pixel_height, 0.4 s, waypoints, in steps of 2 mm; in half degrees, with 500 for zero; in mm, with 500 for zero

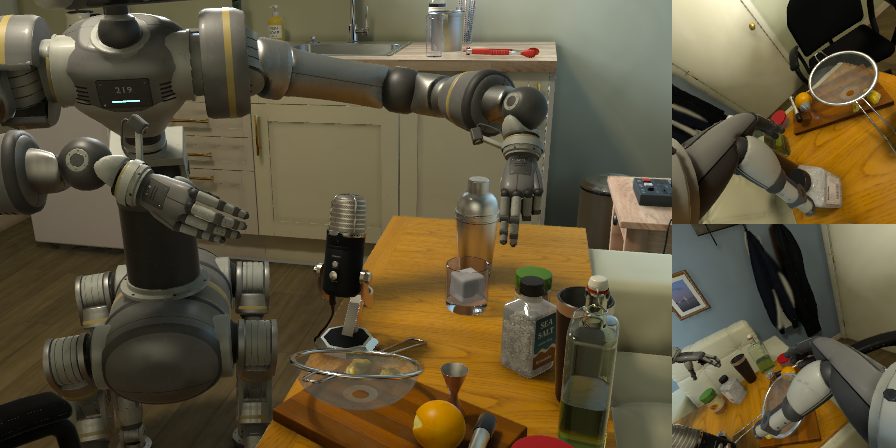R -162 320 954, 77 46 45, 50 0 -86, 81, tips 12 -10 103, 18 89 104, 3 90 105, -11 90 102, -24 87 86. L 270 410 1086, 0 100 -1, 25 1 97, 81, tips 12 11 103, 20 -89 104, 5 -90 105, -9 -34 55, -18 -33 50. Camera 1253, -1 34 94, 100 3 0

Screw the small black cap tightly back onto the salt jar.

R226208466t500500500i500500500m500500500r500500500l500501499 L492216429500500500500t500500500i500500500m500500500r500500500l500500500
